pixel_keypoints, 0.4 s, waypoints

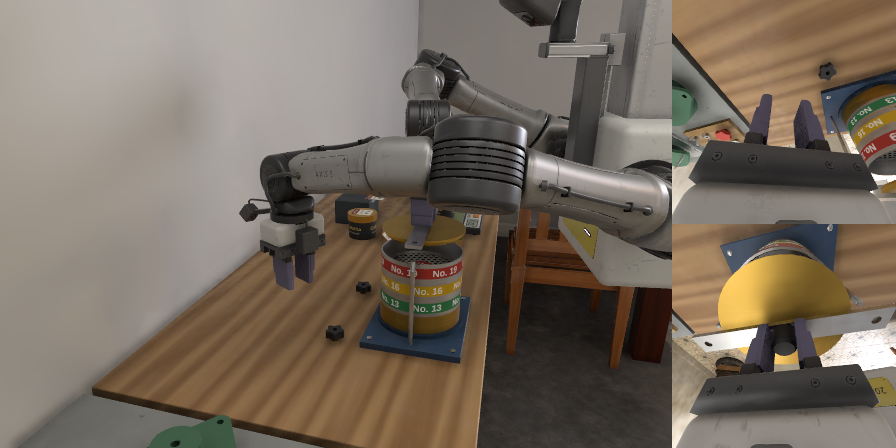R 161 -14 958, 1 95 33, 31 -31 90, 28. L -69 87 871, 1 95 32, 75 -22 63, 30. Base. Camera 524, -2 -95 -33

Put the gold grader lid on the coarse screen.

R588403506585501518587496492 L455475499470571500446584500 B500500500
